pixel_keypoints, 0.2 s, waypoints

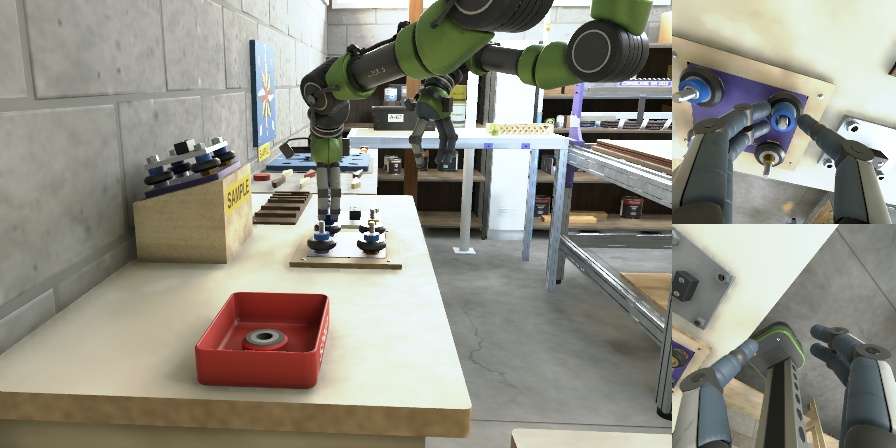R 209 -142 1261, 1 97 24, 75 -16 64, 58, tips 0 -38 145, 12 37 146, -12 37 147. L -17 -24 1071, 1 98 20, -10 -20 97, 29, tips 0 24 145, 12 -23 146, -12 -23 147. Base. Camera 291, 0 -97 -24

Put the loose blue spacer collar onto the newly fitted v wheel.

R596318498582404498606399501t500500501i500501500m500501500 L489382501490476493491481508t500494500i500506500m500507500 B501500500
